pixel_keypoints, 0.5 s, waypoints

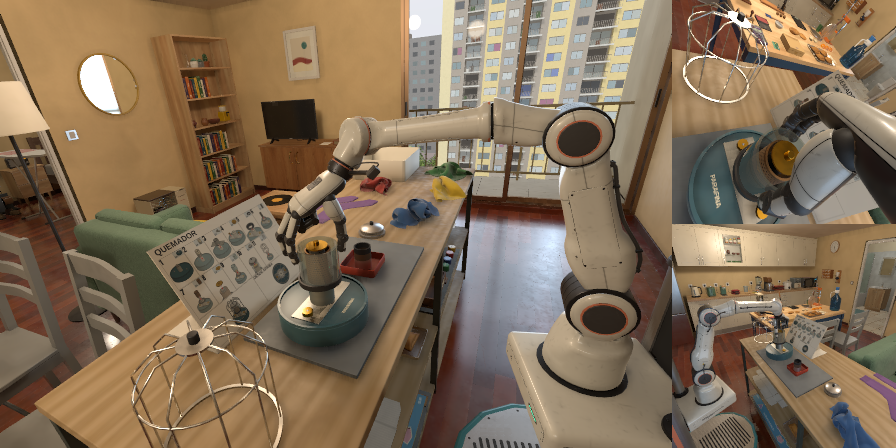R -47 65 831, 7 91 41, -96 18 -23, 98, tips 21 4 176, 34 124 178, 9 124 178, -14 61 79, -31 59 72. Camera 1426, -8 -91 -40

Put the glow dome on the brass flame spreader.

R473440478506502482450519477t500491500i500513499m500513500r500496511l500497508
